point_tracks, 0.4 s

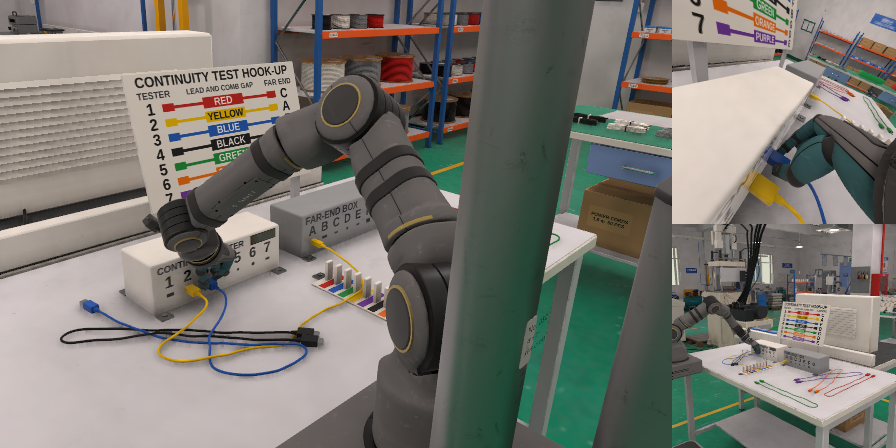R -224 100 1041, -34 73 60, 64 -29 71, 3, tips 7 29 103, 13 51 106, 6 38 53. Base. Camera 525, 3 -93 -37
0: (223.4, 231.0, 0.970)
1: (203.0, 282.1, 1.033)
2: (213.2, 277.5, 1.050)
3: (0.007, 0.029, 0.103)
4: (0.013, 0.051, 0.106)
5: (0.006, 0.038, 0.053)
base: (0.000, 0.000, 0.000)

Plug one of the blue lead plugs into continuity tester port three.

0: (229.8, 232.9, 0.963)
1: (207.1, 284.6, 1.025)
2: (219.0, 279.0, 1.044)
3: (0.008, 0.026, 0.103)
4: (0.013, 0.054, 0.105)
5: (0.005, 0.038, 0.053)
